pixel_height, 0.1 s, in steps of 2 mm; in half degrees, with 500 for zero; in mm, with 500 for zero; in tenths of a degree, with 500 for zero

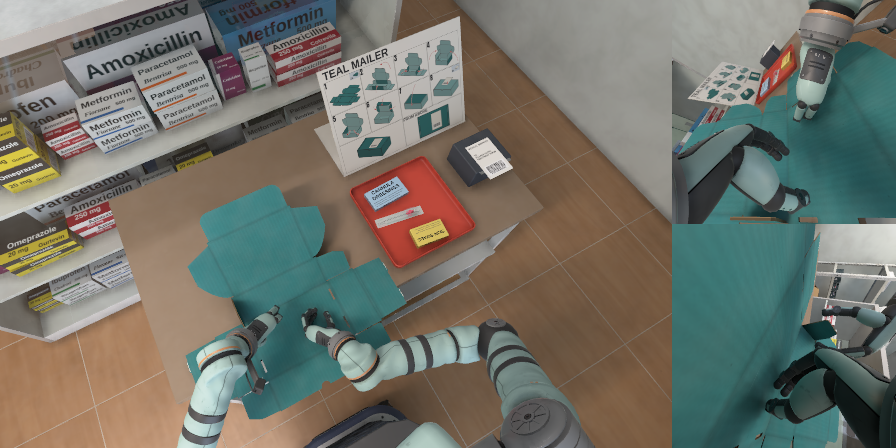R -39 983 219, 2 64 77, -100 -2 4, 14, tips 13 26 105, 18 52 105, 4 52 105. L -156 943 173, -8 99 8, -54 3 -84, 49, tips 12 -10 104, 18 -70 105, 3 -73 105. Base. Camera 1719, 0 91 42, 100 0 0

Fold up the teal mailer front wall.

R319315362498500498509t500500500i507518502m500499500 L270331384486499507499t500500500i500500500m500503500 B500500500
